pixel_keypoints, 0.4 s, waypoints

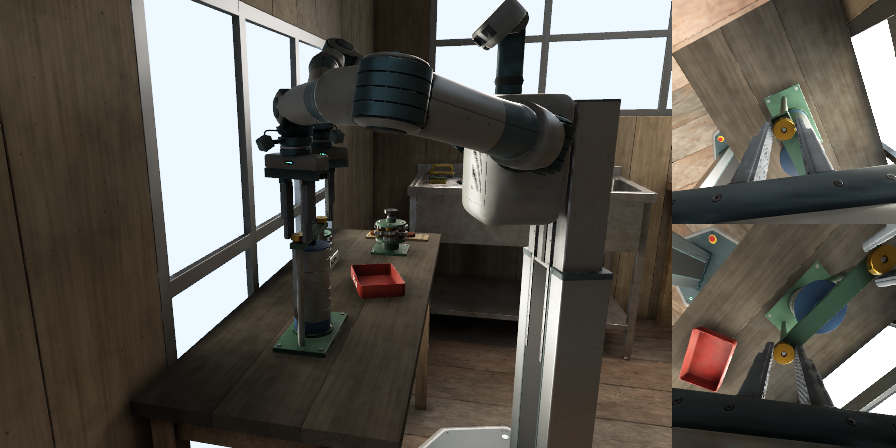R -37 -18 1197, 1 97 22, -93 10 -36, 31. L -79 21 1037, 1 97 23, -86 -11 49, 35. Base. Camera 1323, -1 -97 -23

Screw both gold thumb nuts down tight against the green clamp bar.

R482413499488483517479492481 L460428500448515476476511522 B500500500
